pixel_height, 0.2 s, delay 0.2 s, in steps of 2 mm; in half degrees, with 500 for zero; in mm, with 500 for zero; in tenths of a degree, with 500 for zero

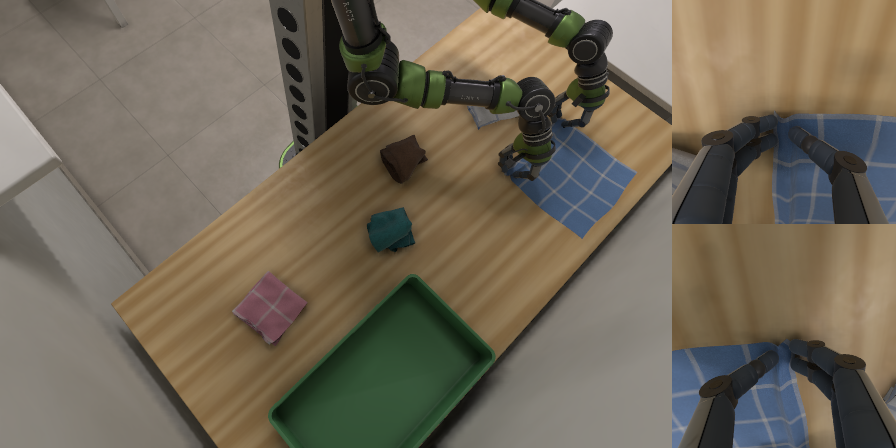R 465 954 485, 0 100 1, -64 0 77, 11, tips 0 -14 145, 12 14 146, -12 14 146. L 621 953 637, 0 100 0, 66 0 -76, 11, tips 0 14 145, 12 -16 147, -12 -14 147. Base. Camera 1750, 1 94 33, 100 -1 0

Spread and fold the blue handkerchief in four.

R513171396503500502489t500505501i500494500m500494500 L562121396503500503489t500494501i500508500m500508500 B500500500
